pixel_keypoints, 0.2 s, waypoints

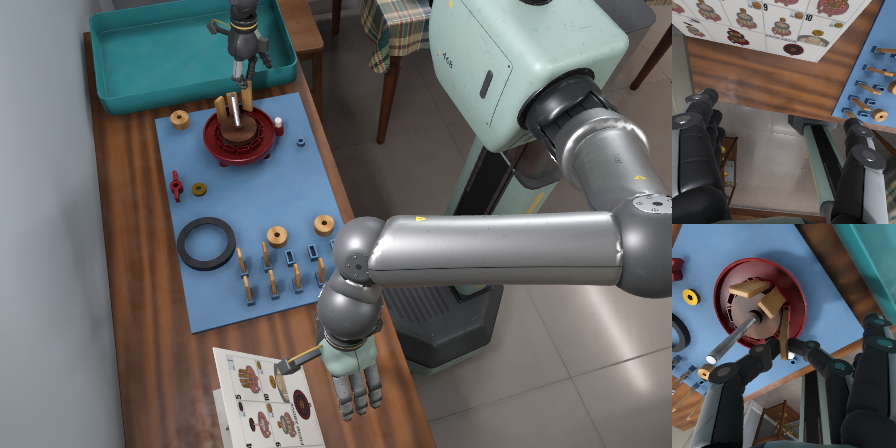R -220 -351 1351, -10 62 78, 34 -71 61, 3, tips 0 -11 144, 23 85 142, 0 10 146, -23 86 142. L 7 210 843, -4 49 87, -40 -80 44, 126, tips 0 76 145, 23 -74 147, 0 -74 147, -23 -74 147. Base. Camera 1183, 4 -49 -87

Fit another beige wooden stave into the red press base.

R408228507409294508412289505t500507497i500500500m500489495r500502499 L508666500 B500500500
